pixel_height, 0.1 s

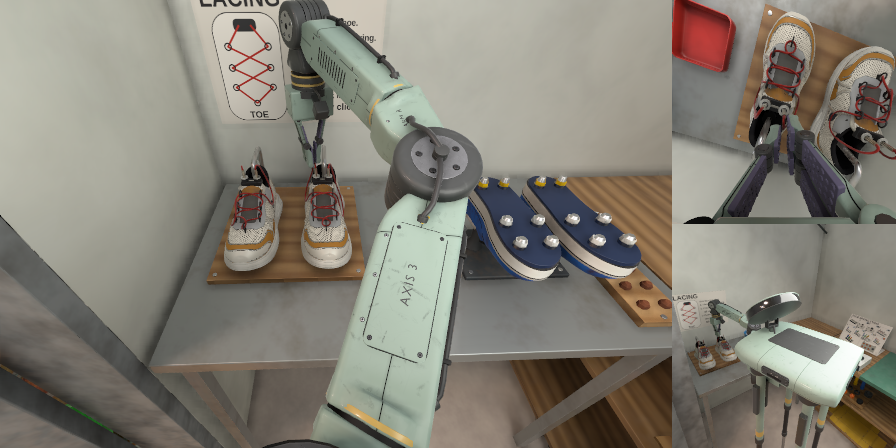R -52 325 601, 0 100 0, -94 0 -35, 7. Base. Head -17 41. Camera 522, 0 66 75, 100 0 0

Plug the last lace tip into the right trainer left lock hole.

R312155197500500500507 B500500500
